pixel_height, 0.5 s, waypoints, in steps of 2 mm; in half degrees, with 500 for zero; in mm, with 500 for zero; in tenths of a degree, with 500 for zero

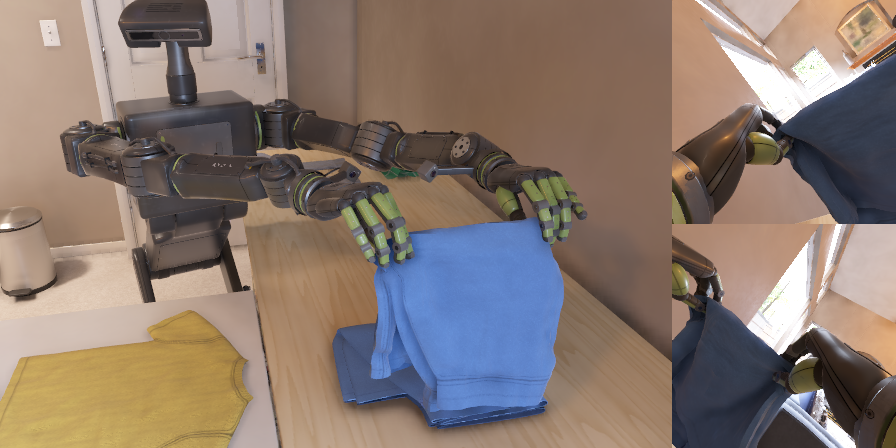R 74 338 657, 51 64 -57, 42 -77 -49, 3, tips 16 36 125, 23 54 127, 6 53 126, -12 46 121, -28 49 109. L 271 344 704, 21 66 -72, -18 75 64, 0, tips 25 -55 118, 20 -69 124, 4 -43 123, -12 -53 122, -28 -88 109. Base. Camera 1423, -1 41 91, 100 2 0

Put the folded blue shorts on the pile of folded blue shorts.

R392289505509503507498t503539480i496478489m499488493r501497498l500500500 L528276501511503503500t495484490i500514496m502506497r500500500l500500500 B500500500
